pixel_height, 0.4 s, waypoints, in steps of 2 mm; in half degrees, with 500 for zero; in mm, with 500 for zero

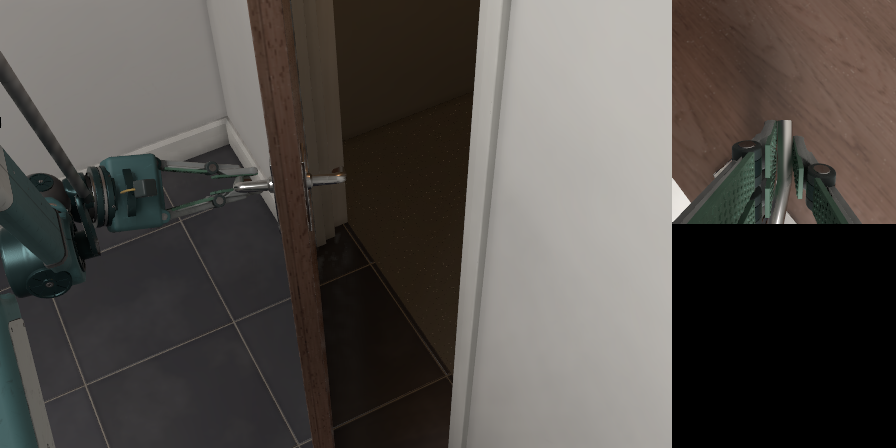R -202 1066 1027, 90 27 35, -8 -67 74, 16. Camera 2034, -4 75 66, 100 5 0

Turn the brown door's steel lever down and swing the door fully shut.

R347170483497473501484
